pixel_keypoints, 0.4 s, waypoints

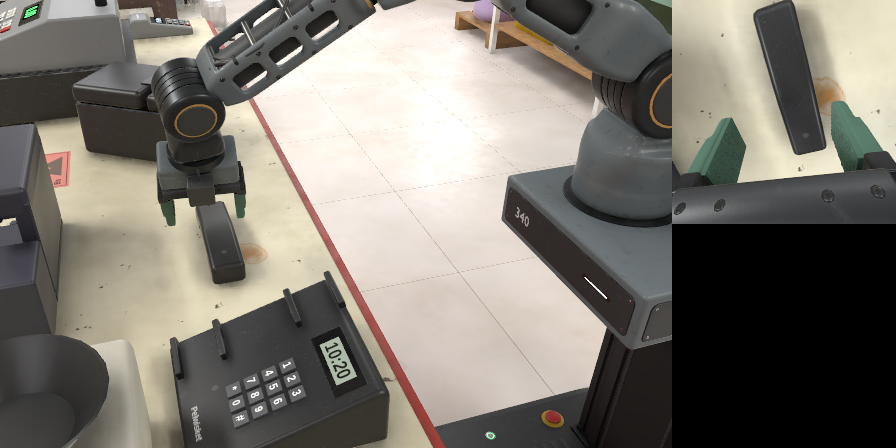R -176 -24 882, -6 61 79, 98 -12 16, 80. Camera 1397, 0 -84 -54

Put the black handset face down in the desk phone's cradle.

R380415578349508565418490573
